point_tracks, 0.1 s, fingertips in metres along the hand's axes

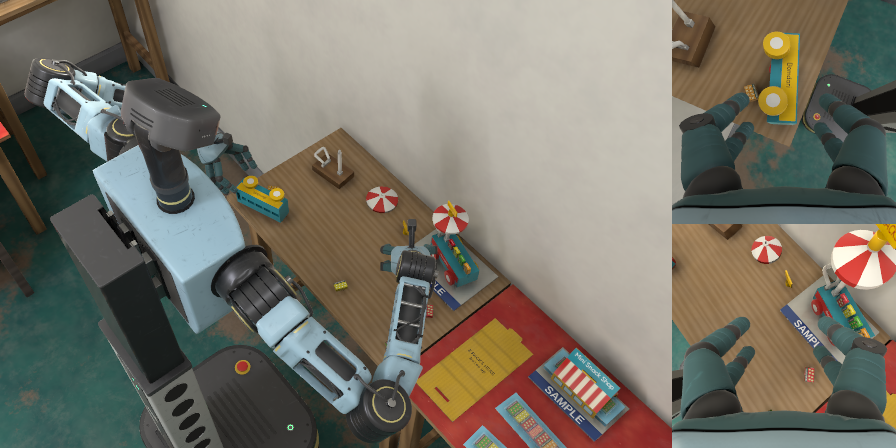R 161 72 1699, 2 -8 100, 100 0 -2, 70, tips 19 -43 131, 19 43 131, -19 43 131, -19 -43 131. L -247 -119 1915, 57 69 43, -48 72 -50, 72, tips 19 44 131, 19 -44 131, -19 -44 131, -19 44 131. Base. Camera 1578, -2 -58 -81
0: (410.5, 261.9, 1.579)
1: (386.4, 254.7, 1.700)
2: (426.5, 254.9, 1.698)
3 thumb: (0.019, -0.043, 0.131)
4 index: (0.019, 0.043, 0.131)
5 middle: (-0.019, 0.043, 0.131)
6 ring: (-0.019, -0.043, 0.131)
10: (207.0, 140.9, 1.863)
11: (227.6, 188.5, 1.892)
12: (247.4, 163.8, 1.939)
13 thumb: (0.019, 0.044, 0.131)
14 index: (0.019, -0.044, 0.131)
15 middle: (-0.019, -0.044, 0.131)
16 ring: (-0.019, 0.044, 0.131)
base: (0.000, 0.000, 0.000)

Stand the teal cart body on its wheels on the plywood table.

0: (410.8, 261.9, 1.580)
1: (386.6, 254.7, 1.700)
2: (426.6, 254.9, 1.698)
6 ring: (-0.019, -0.044, 0.131)
10: (208.8, 142.5, 1.867)
11: (228.9, 190.2, 1.895)
12: (249.1, 165.5, 1.941)
13 thumb: (0.019, 0.045, 0.131)
